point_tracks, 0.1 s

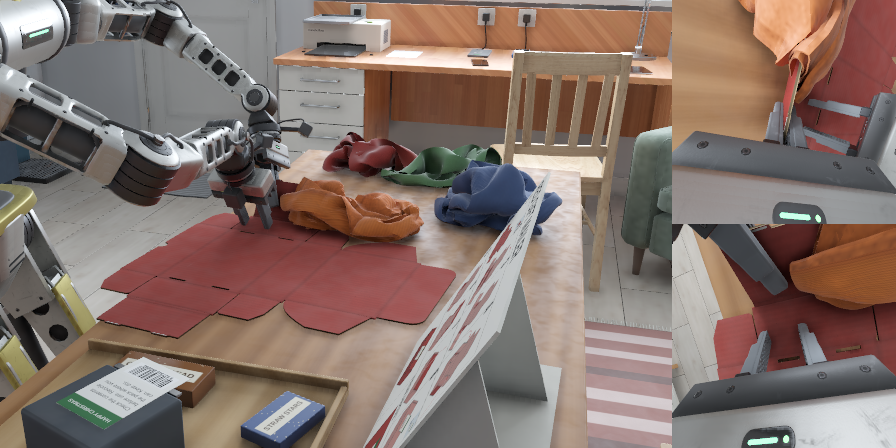R -153 -8 1474, 18 67 72, 92 15 -37, 40. L -122 -44 1527, 16 97 -18, -35 -11 -93, 4. Base. Camera 534, 1 -93 -35
0: (237.5, 173.5, 1.388)
1: (241.0, 216.4, 1.485)
2: (268.5, 220.9, 1.464)
10: (264.9, 142.6, 1.548)
11: (270.8, 199.6, 1.515)
12: (276.0, 201.4, 1.538)
base: (0.000, 0.000, 0.000)

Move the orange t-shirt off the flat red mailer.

0: (238.2, 177.7, 1.391)
1: (241.4, 220.6, 1.488)
2: (268.8, 225.2, 1.466)
10: (265.5, 142.7, 1.548)
11: (271.0, 199.6, 1.514)
12: (276.8, 201.6, 1.539)
